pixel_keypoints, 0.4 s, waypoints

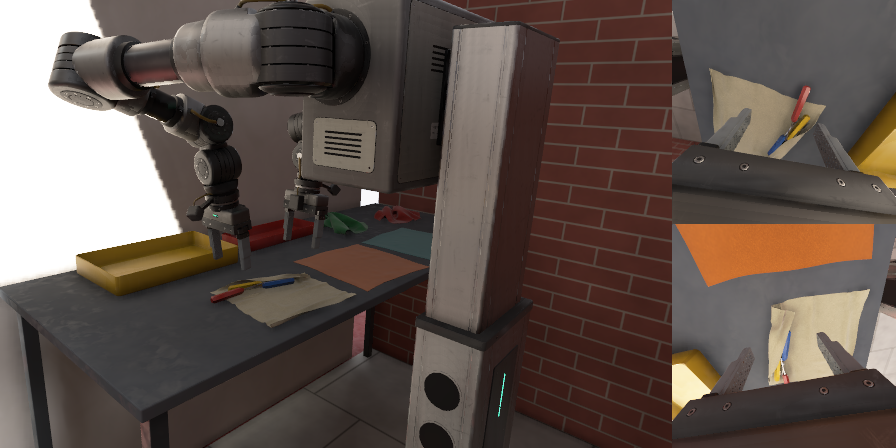R -88 39 1189, -13 98 14, 76 19 -61, 88. L -229 75 1025, 5 94 35, -76 -19 62, 88. Base. Camera 448, 4 -97 -25

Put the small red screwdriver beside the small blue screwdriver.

R470452500449515502481529498 L388472500379540502412559498 B500500500
